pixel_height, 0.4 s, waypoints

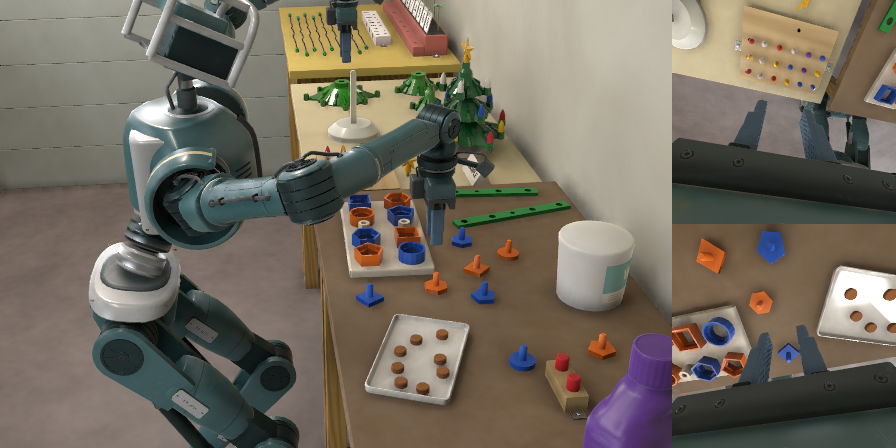R 167 718 1397, 0 100 1, 9 1 -100, 30. L 14 579 2084, -1 100 0, 9 0 -100, 40. Base. Camera 862, -1 45 89, 100 1 0

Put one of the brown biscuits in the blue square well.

R442310055499500501500 L344054282500500500500 B500500500
